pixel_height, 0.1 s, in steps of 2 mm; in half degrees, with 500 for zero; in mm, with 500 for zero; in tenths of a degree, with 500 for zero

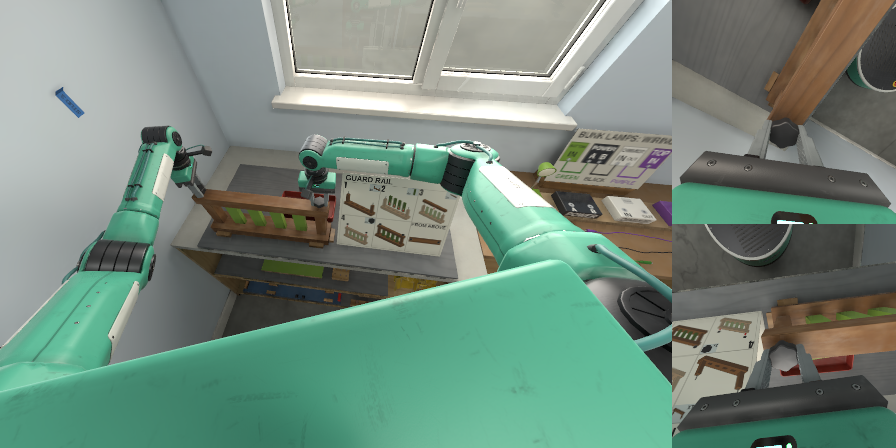R -56 606 486, 0 100 0, -100 0 7, 35. L -489 607 542, 0 100 0, 23 0 -97, 36. Base. Camera 1625, 0 84 55, 100 0 0

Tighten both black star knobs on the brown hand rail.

R318201509500554500490 L199189509500554499490 B500500500
